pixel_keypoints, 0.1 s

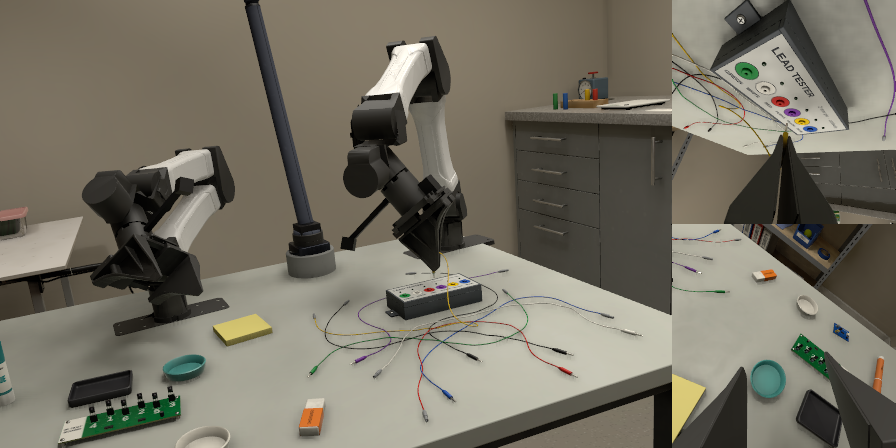R -225 81 855, 45 65 -62, -55 -34 -76, 75. L 157 65 976, 64 76 -8, 40 -25 88, 4. Camera 375, -11 -97 -23

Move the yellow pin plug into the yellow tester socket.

L558473506607553506605558510
